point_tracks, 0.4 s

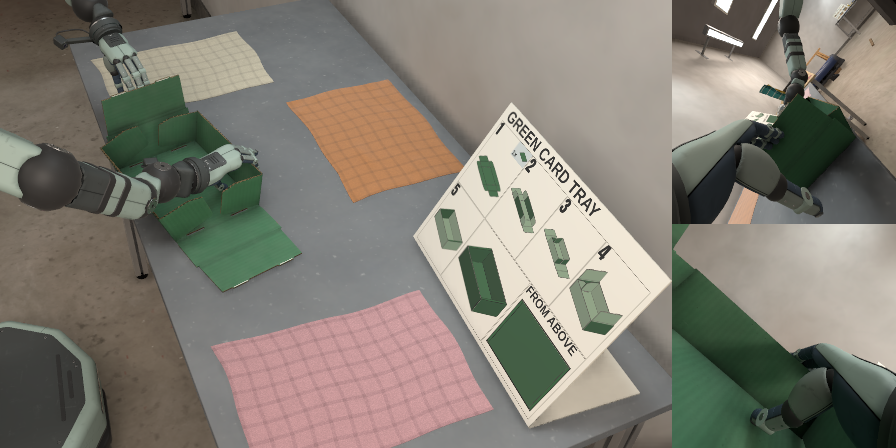R -187 -99 1493, 32 28 90, 68 -73 -1, 58, tips 15 0 104, 18 88 105, 4 53 101, -11 60 101. L -412 -262 1548, 24 90 35, -53 -18 83, 81, tips 13 10 103, 18 -89 104, 4 -90 105, -11 -90 102. Base. Camera 982, 2 -73 -68
0: (208.2, 148.0, 1.385)
1: (223.6, 185.9, 1.494)
2: (251.2, 156.4, 1.493)
3: (0.015, 0.000, 0.104)
4: (0.018, 0.088, 0.105)
5: (0.004, 0.053, 0.101)
6: (-0.011, 0.060, 0.101)
10: (106.7, 31.5, 1.506)
11: (120.0, 90.3, 1.590)
12: (135.9, 92.3, 1.507)
13: (0.013, 0.010, 0.103)
14: (0.018, -0.089, 0.104)
15: (0.004, -0.090, 0.105)
16: (-0.011, -0.090, 0.102)
base: (0.000, 0.000, 0.000)

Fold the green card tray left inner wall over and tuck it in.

0: (208.4, 153.5, 1.393)
1: (223.5, 191.3, 1.503)
2: (252.1, 160.2, 1.501)
3: (0.015, -0.004, 0.103)
6: (-0.011, 0.059, 0.101)
10: (114.4, 37.7, 1.485)
11: (127.0, 96.5, 1.570)
12: (143.8, 99.7, 1.488)
14: (0.017, -0.089, 0.105)
15: (0.004, -0.091, 0.105)
